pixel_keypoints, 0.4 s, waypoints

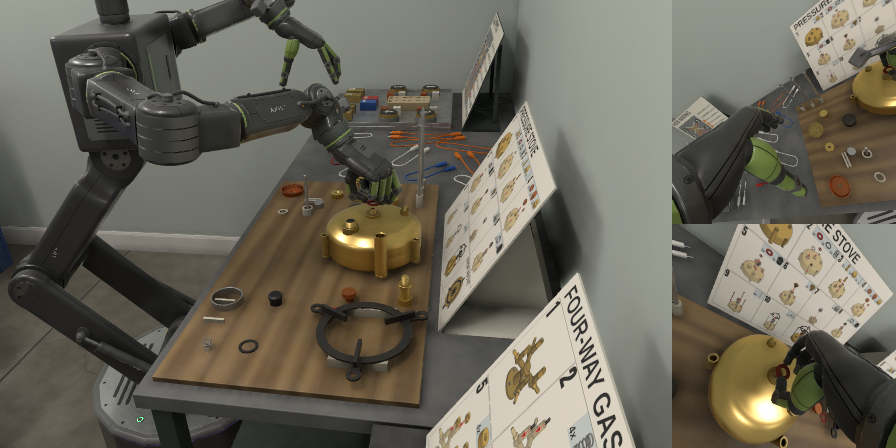R 73 -36 1118, 5 88 46, 93 13 -34, 11, tips 17 28 107, 17 64 108, 6 44 67, -10 42 60, -22 40 55. L -60 -324 1297, 5 88 46, -100 5 2, 96, tips 15 12 123, 21 -106 124, 4 -106 125, -13 -107 122, -28 -104 102. Base. Camera 601, -5 -88 -46

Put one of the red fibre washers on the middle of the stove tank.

R535388502530474501543476502t499502499i500496499m500500498r500500500l500501499 L469201500447286500498282500 B500500500
